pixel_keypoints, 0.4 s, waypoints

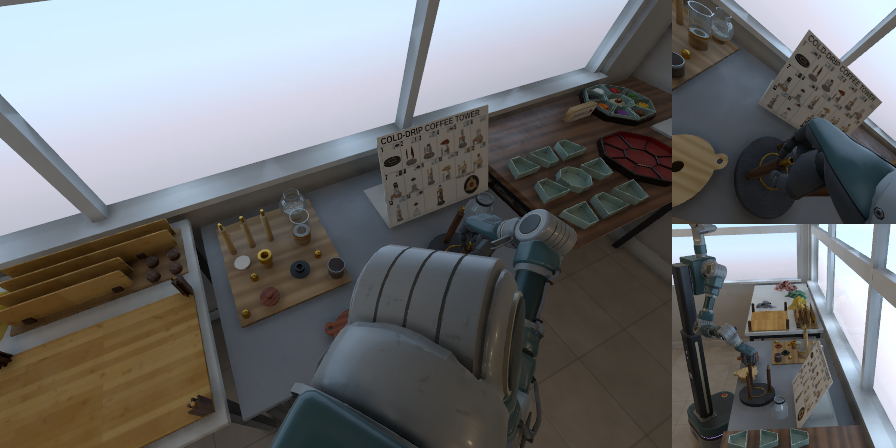R 335 60 752, 1 60 80, -32 -76 57, 13, tips 17 26 124, 16 63 126, 7 45 70, -10 42 62, -22 40 56. Base. Head -61 53. Camera 804, 0 -60 -80

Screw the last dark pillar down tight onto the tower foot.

R648490500632538504627528497t486508500i514493500m500500499l500500500 B500500500 E500500
